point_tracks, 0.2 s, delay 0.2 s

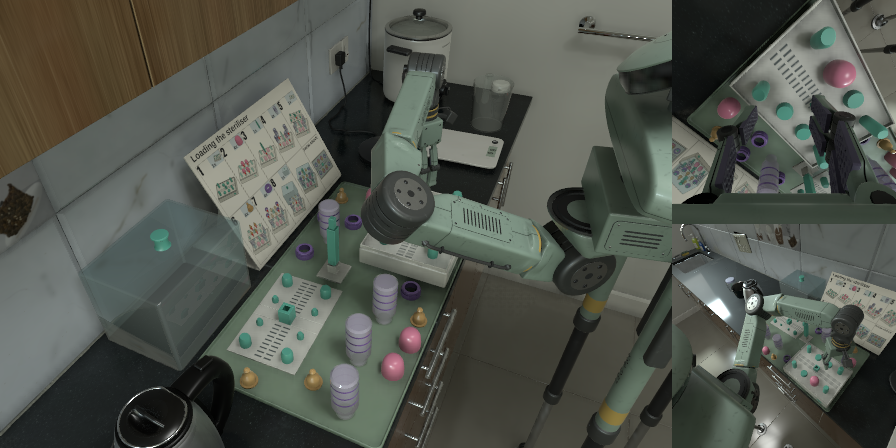R 189 -119 1215, 3 77 63, 42 56 -71, 62. Base. Camera 1701, -2 -77 -64
0: (420.7, 125.1, 1.139)
1: (407.8, 162.9, 1.244)
2: (426.8, 180.4, 1.186)
base: (0.000, 0.000, 0.000)

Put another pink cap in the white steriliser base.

0: (388.6, 124.1, 1.206)
1: (379.9, 159.3, 1.313)
2: (393.1, 176.9, 1.253)
